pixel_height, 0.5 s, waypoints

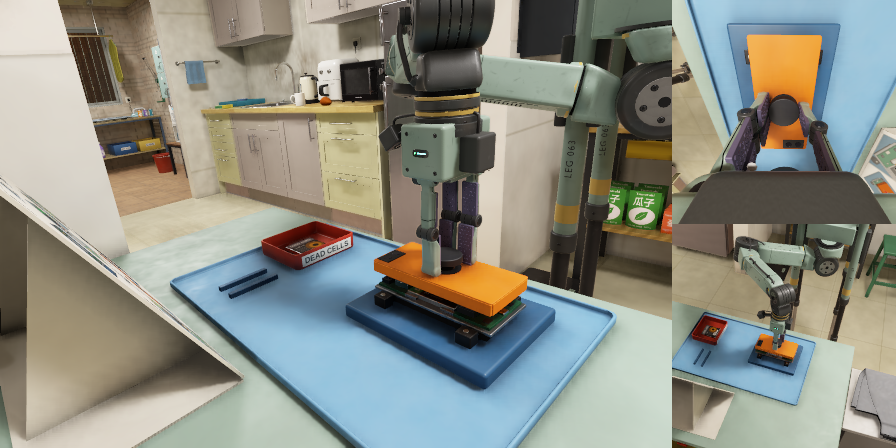R 106 197 426, -1 100 1, -75 0 -66, 36. Base. Camera 290, -3 34 94, 100 9 0

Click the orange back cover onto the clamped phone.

R444259083500500499491 B500500500
